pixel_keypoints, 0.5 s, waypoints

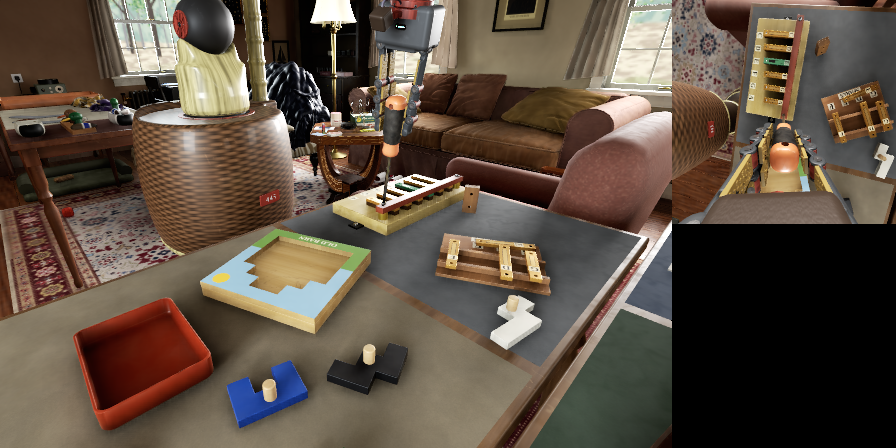R 106 -184 652, -4 80 60, 80 38 -46, 34. Camera 348, -1 -90 -43

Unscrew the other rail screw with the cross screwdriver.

R556226568547334526557336548
